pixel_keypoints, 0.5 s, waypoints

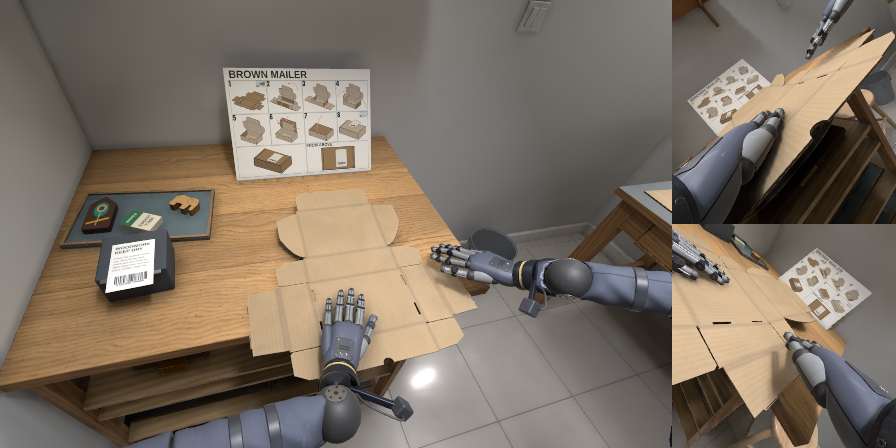R 298 149 770, -25 58 77, -66 -68 30, 28, tips 55 104 74, 26 142 99, 4 153 102, -17 145 98, -39 119 90. L 25 255 687, -4 38 92, -17 91 -38, 31, tips 55 -104 74, 27 -145 95, 4 -155 101, -18 -146 96, -40 -123 85. Base. Camera 1437, 11 -71 -70

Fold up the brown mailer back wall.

R653532555630579551612558542t500500500i500502497m500500499r500500500l499504495 L515674510509697507512664506t500500500i500503503m501502497r500503503l500501500
